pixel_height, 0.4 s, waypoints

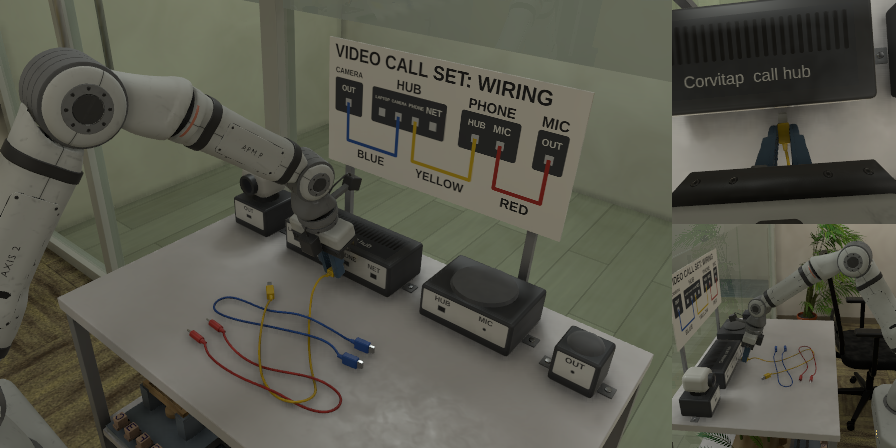R 4 625 918, 20 95 23, 76 0 -65, 14. Base. Camera 668, 1 50 87, 100 -1 0

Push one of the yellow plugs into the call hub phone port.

R338264043501500499494 B500500500
